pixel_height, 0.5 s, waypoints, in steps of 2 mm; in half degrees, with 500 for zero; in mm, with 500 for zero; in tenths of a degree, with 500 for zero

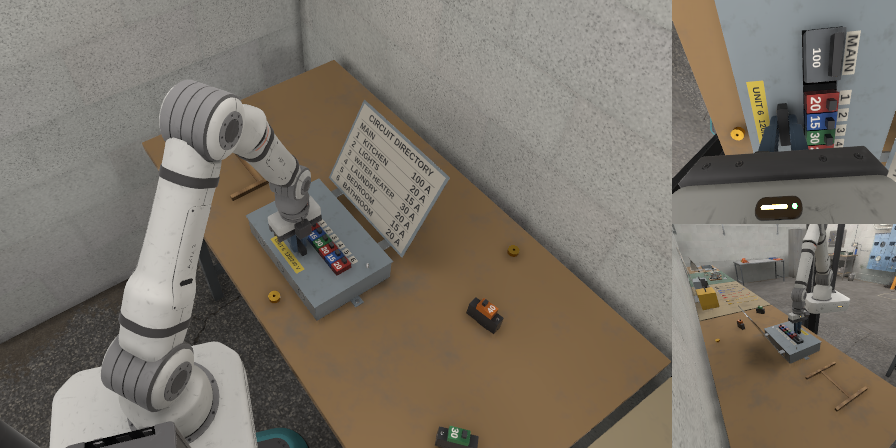R -113 1089 789, 0 100 0, 83 0 56, 14. Base. Camera 2019, -2 79 61, 100 2 0

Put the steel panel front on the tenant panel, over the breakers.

R297243465500500500514
